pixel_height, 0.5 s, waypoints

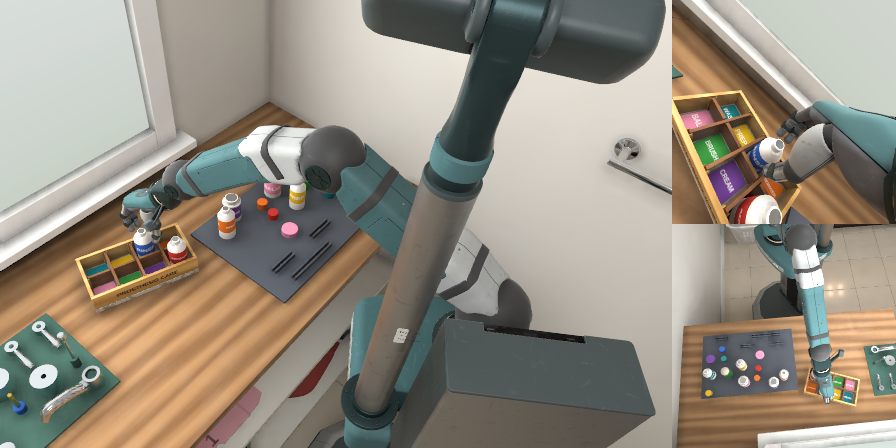R -324 917 752, -5 100 -5, -84 -1 54, 46, tips 15 16 125, 24 77 126, 6 77 125. Base. Camera 1013, 8 75 66, 99 -11 0

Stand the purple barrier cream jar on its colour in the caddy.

R191199127514497493508t500496500i500504500m500505501 B500500500
